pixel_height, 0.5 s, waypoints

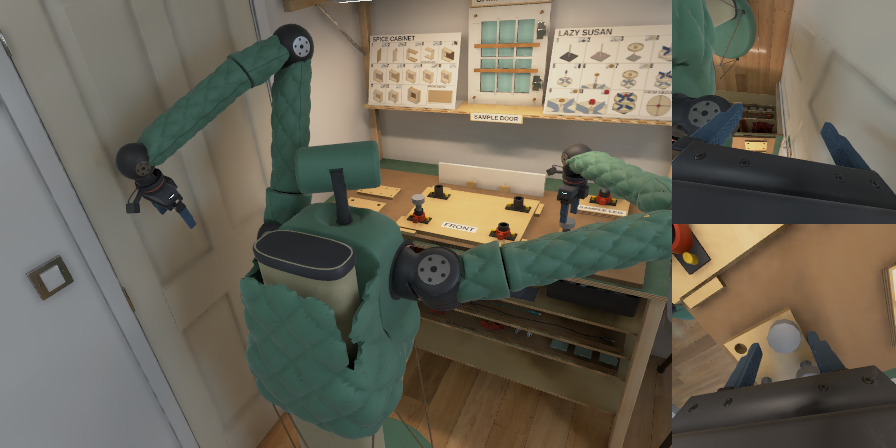R 665 870 1331, 0 100 0, 74 0 67, 64. L -517 565 1081, 7 94 34, -81 -15 57, 110. Base. Camera 991, -7 51 86, 99 14 0

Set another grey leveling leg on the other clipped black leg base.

R566224081 L175215427 B500500500
